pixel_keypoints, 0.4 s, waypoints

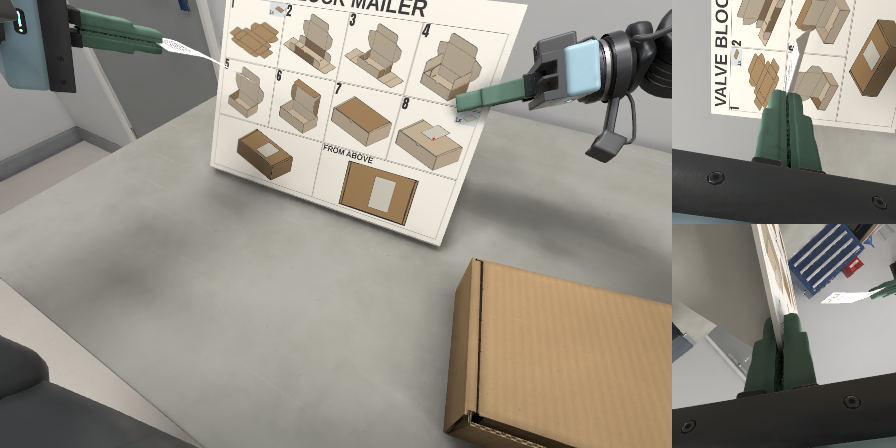R 164 -153 409, -90 10 42, -39 23 -89, 3. L -206 -201 355, 66 -21 72, -28 83 49, 0. Base. Head 19 47. Camera 371, 0 -68 -73

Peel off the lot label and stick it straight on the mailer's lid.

R679271549578306541574304553 L156181498 B500500500 E500500
